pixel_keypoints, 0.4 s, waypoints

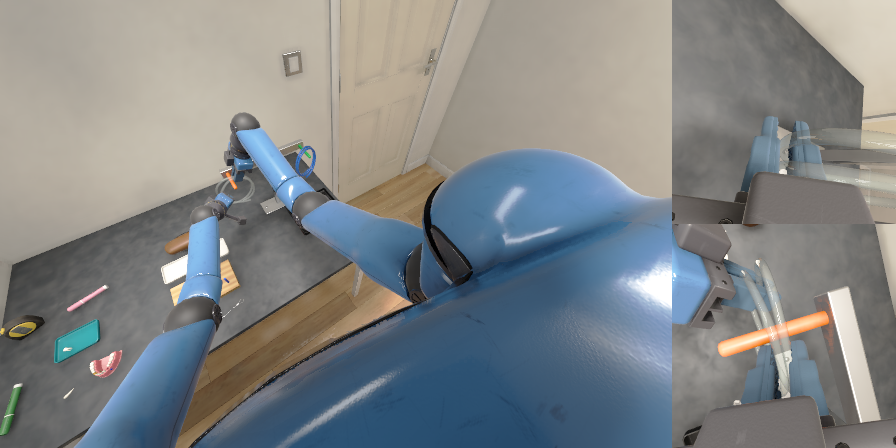R -353 -172 802, -45 45 77, -45 -86 24, 13. L -419 -93 877, -13 -33 93, 64 -75 -18, 12. Base. Camera 1602, 0 -57 -82

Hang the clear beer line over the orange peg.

R405391500405436497400418504 L382477501397455498388474505 B500500500
